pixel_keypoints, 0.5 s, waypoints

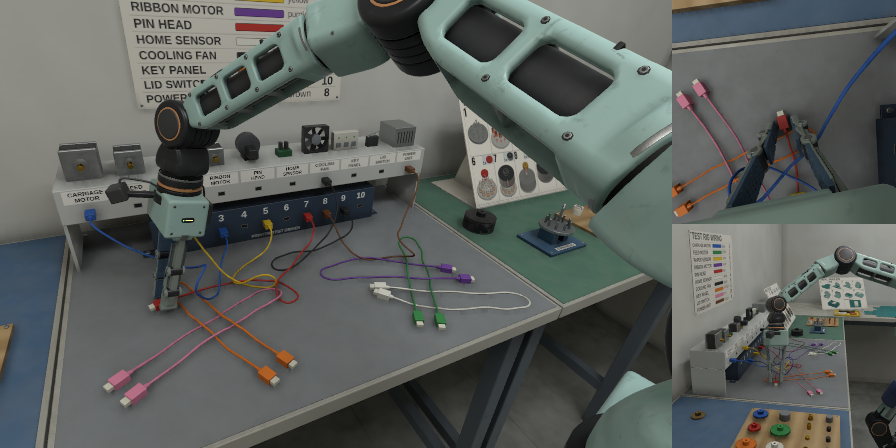R -283 112 660, -26 91 33, -60 -42 68, 26. Base. Camera 1263, 6 -87 -49

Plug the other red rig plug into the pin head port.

R282522416328609483317589481 B500500500
